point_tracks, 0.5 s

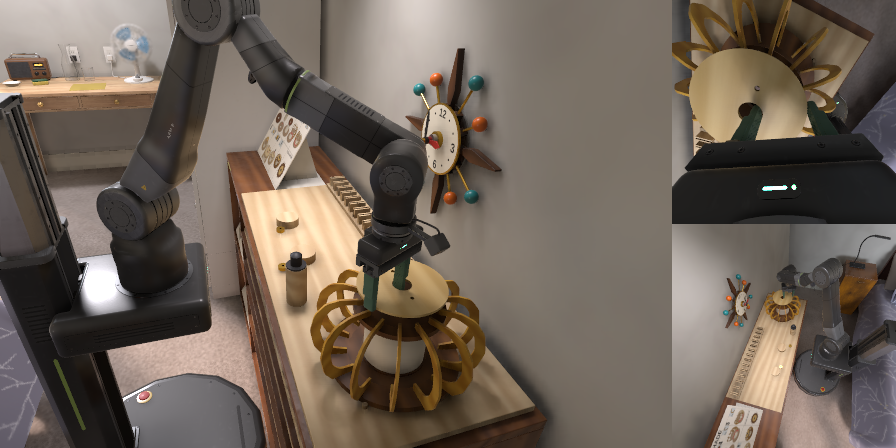R 84 118 718, -3 86 50, -72 33 -61, 65. Base. Camera 655, 4 -87 -49
0: (391.0, 232.0, 0.658)
1: (399.6, 281.5, 0.744)
2: (367.3, 302.9, 0.692)
base: (0.000, 0.000, 0.000)

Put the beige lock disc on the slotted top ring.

0: (390.1, 238.3, 0.663)
1: (397.0, 287.8, 0.746)
2: (368.6, 307.0, 0.700)
